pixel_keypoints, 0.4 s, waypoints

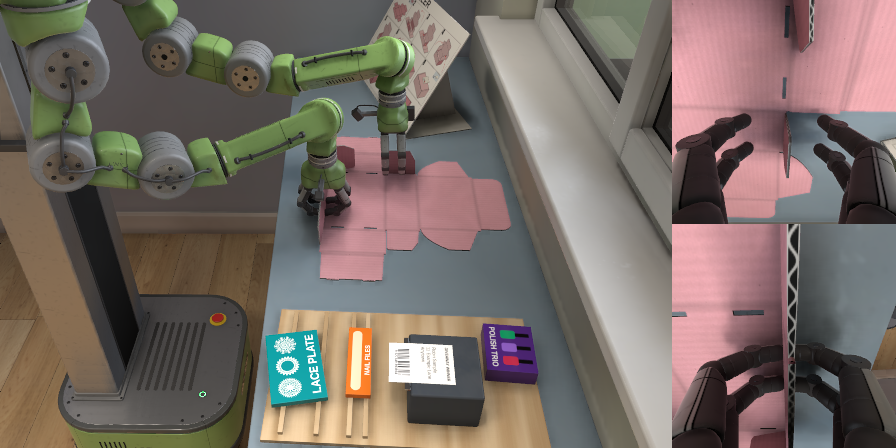R -24 -31 1421, 2 67 74, -100 -2 5, 0, tips 18 -6 129, 18 8 129, -18 9 129, -18 -6 130. L 133 -152 1501, 7 77 63, 5 -63 77, 74, tips 18 45 148, 18 -45 146, -18 -44 146, -18 44 146. Base. Camera 1623, 0 -77 -64

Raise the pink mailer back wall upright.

R486427507492486507483485506t500516487i500472479m500475482r500528478 L554331507554383504555414508t500499498i500501500m500500500r500500500 B500500500
